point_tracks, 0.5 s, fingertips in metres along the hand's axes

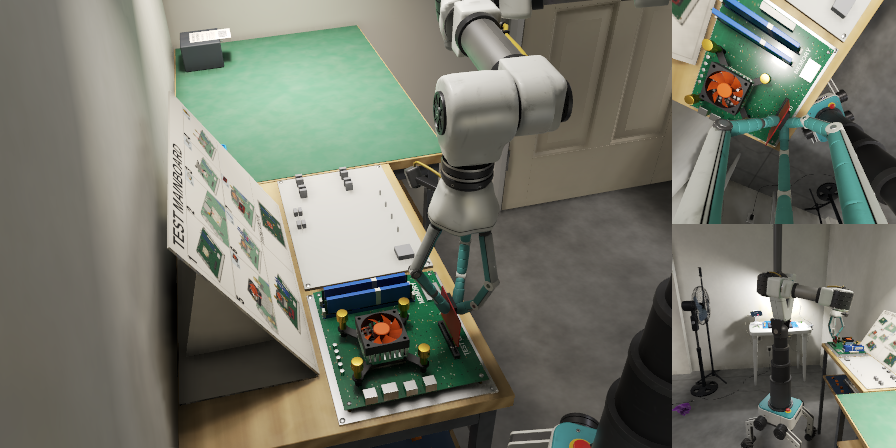R 163 108 849, 6 80 60, 98 -17 14, 3, tips 0 -14 199, 4 3 199, -4 3 199. Camera 681, -6 -80 -60
0: (460.8, 233.3, 0.776)
1: (446.9, 304.7, 0.847)
2: (463.2, 301.5, 0.850)
3 thumb: (0.000, -0.014, 0.199)
4 index: (0.004, 0.003, 0.199)
5 middle: (-0.004, 0.003, 0.199)

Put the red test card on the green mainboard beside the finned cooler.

0: (460.3, 236.7, 0.780)
1: (445.6, 307.8, 0.850)
2: (463.7, 304.2, 0.853)
3 thumb: (0.000, 0.000, 0.195)
4 index: (-0.011, -0.007, 0.191)
5 middle: (0.011, -0.010, 0.191)
